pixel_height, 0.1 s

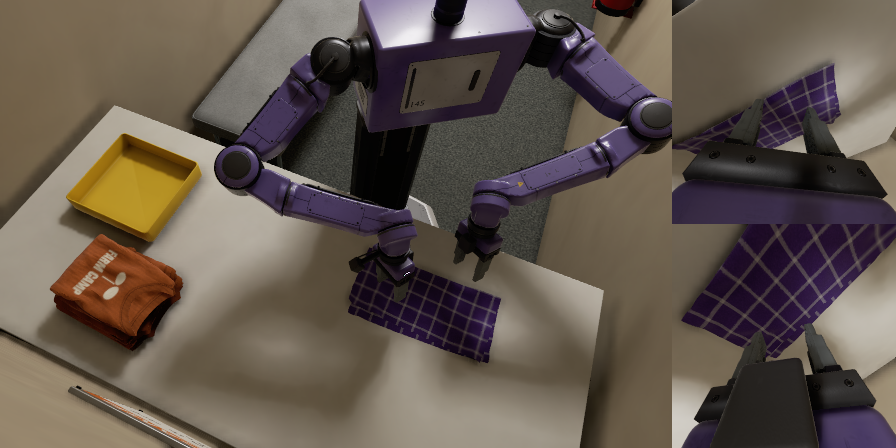R 154 1011 400, 8 97 -21, 52 -22 -82, 56. L 346 1011 451, -1 95 -33, 52 -27 -81, 56. Base. Camera 1093, 2 87 49, 100 -2 0

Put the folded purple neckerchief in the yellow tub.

R394296082507483501500 L460265082507483504500 B500500500
